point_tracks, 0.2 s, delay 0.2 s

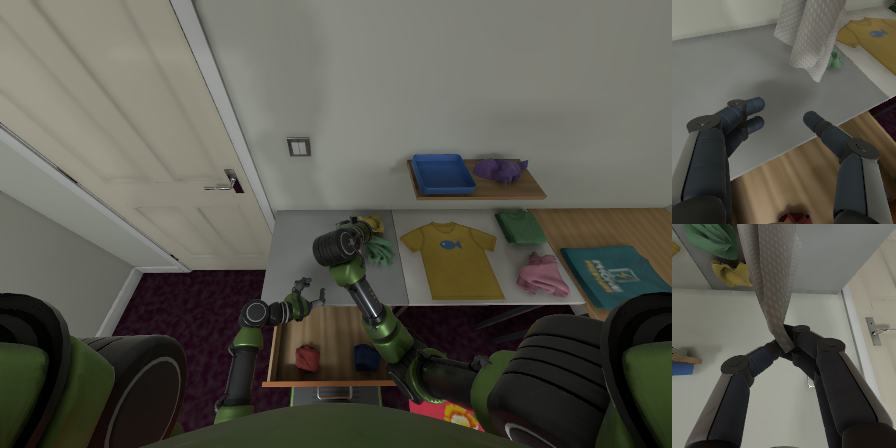R 37 7 719, -13 -15 98, -98 17 -11, 0, tips 0 2 142, 12 0 146, -12 -3 144. L -76 226 796, 40 -26 88, 88 39 -28, 43, tips 0 30 145, 12 -29 147, -12 -29 147. Base. Head 0 55. Camera 1738, 0 -57 -82
0: (354.7, 232.2, 0.601)
1: (349.5, 224.6, 0.720)
2: (343.4, 225.6, 0.717)
3: (0.000, 0.002, 0.142)
4: (0.012, 0.000, 0.146)
5: (-0.012, -0.003, 0.144)
10: (294.8, 306.2, 0.691)
11: (321.2, 290.7, 0.787)
12: (306.2, 282.3, 0.805)
13: (0.000, 0.030, 0.145)
14: (0.012, -0.029, 0.147)
15: (-0.012, -0.029, 0.147)
base: (0.000, 0.000, 0.000)
head: (-0.001, 0.959)

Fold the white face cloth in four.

0: (349.7, 228.9, 0.602)
1: (349.4, 223.4, 0.721)
2: (343.7, 225.7, 0.721)
3: (0.000, 0.025, 0.126)
4: (0.012, -0.022, 0.132)
5: (-0.012, -0.021, 0.132)
10: (294.9, 306.2, 0.691)
11: (321.2, 290.6, 0.788)
12: (306.3, 282.3, 0.805)
13: (0.000, 0.031, 0.145)
